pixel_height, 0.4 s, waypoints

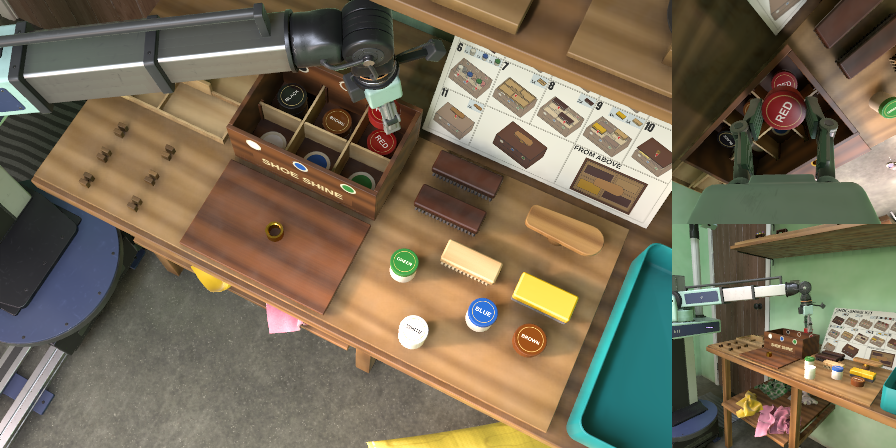R 52 1086 611, 13 99 5, 37 0 -93, 50. Base. Camera 1236, -2 93 36, 100 2 0

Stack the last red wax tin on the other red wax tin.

R382119115501499500487
